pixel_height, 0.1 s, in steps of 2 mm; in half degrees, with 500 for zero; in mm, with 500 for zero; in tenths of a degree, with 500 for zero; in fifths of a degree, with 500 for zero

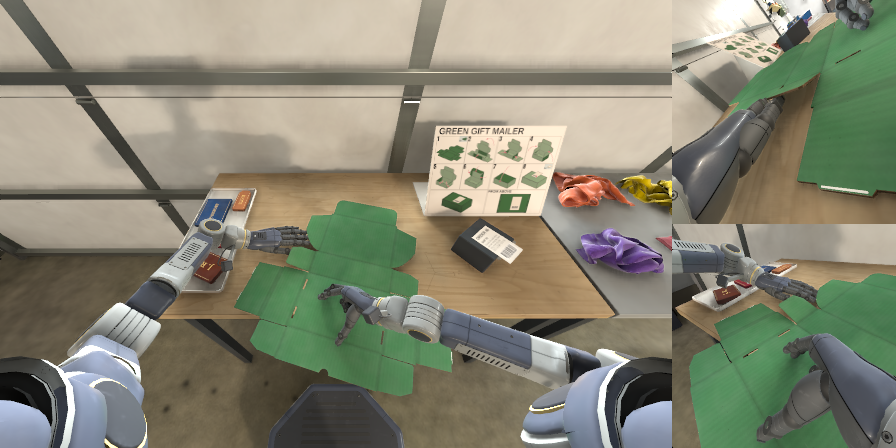R -12 599 211, -63 74 -24, -34 1 94, 96, tips 15 -12 123, 24 106 124, 7 107 125, -10 41 66, -22 39 60. L -174 664 440, 35 93 9, -90 36 -24, 30, tips 56 -104 74, 27 -144 97, 4 -154 102, -18 -145 97, -40 -123 85. Base. Head 0 49. Camera 1401, 0 75 66, 100 0 0

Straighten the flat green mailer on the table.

R331318397497500498500t500500500i500500500m492495501r500500500l500500500 L289252370501507494499t501500499i500500500m501499497r500500500l500499500 B500500500 E500500
